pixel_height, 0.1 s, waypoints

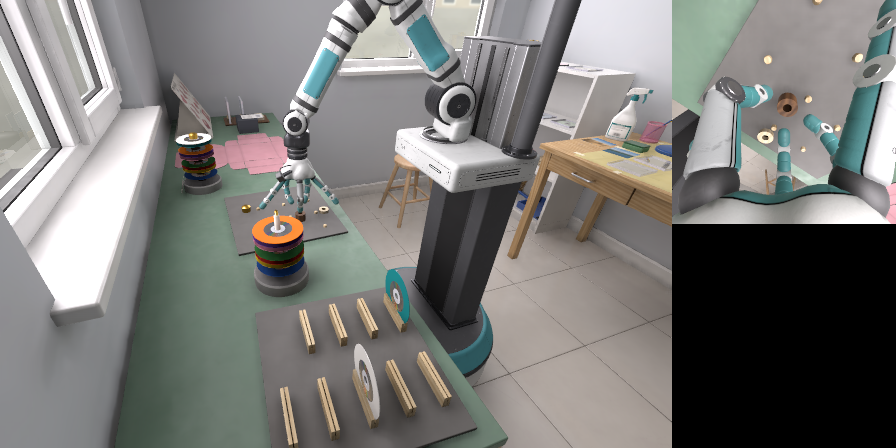R -109 529 944, 0 100 -9, -20 9 98, 54, tips 0 -35 147, 113 -36 129, 21 28 146, -21 28 147, -112 -36 129. Base. Camera 606, 1 54 84, 100 -2 0

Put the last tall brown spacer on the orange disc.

R299203068510498500501t500499500i500500500m500500500r501499500l500500500 B500499500
